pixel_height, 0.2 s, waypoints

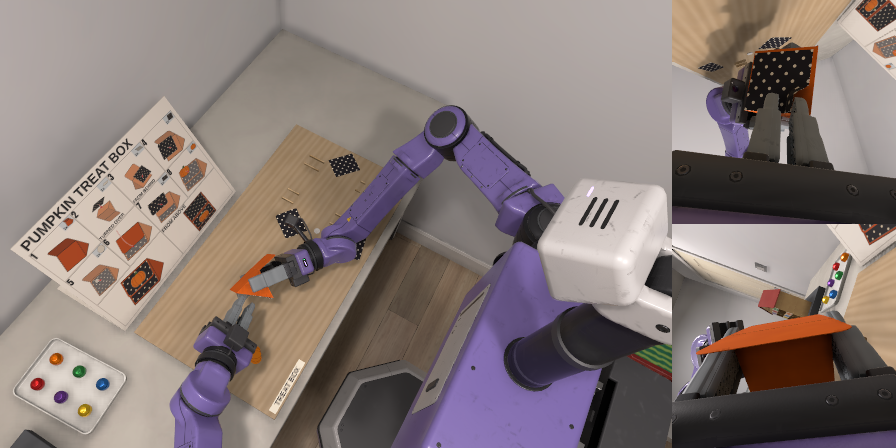R -101 941 351, -87 -9 -49, -31 87 40, 77. L -110 916 289, 21 43 88, -77 -48 42, 13. Base. Camera 1074, 7 88 46, 100 -8 0

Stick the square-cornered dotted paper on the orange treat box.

R251281133500500500494 L244316174 B500500500
